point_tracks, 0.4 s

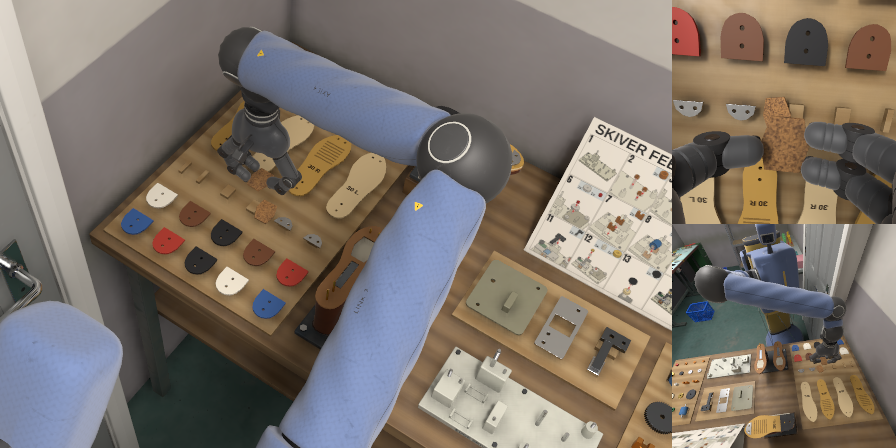R -144 -85 1622, -8 58 81, -84 -47 26, 30, tips 0 -27 158, 15 25 160, -15 25 160. Base. Camera 1384, 8 -59 -81
0: (260.3, 136.4, 1.525)
1: (270.5, 184.3, 1.616)
2: (249.0, 172.4, 1.628)
3: (0.000, -0.027, 0.158)
4: (0.015, 0.025, 0.160)
5: (-0.015, 0.025, 0.160)
base: (0.000, 0.000, 0.000)

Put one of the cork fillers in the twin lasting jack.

0: (304.9, 156.8, 1.477)
1: (309.5, 203.6, 1.568)
2: (293.8, 194.9, 1.578)
3: (0.000, -0.022, 0.156)
4: (0.015, 0.020, 0.158)
5: (-0.015, 0.020, 0.158)
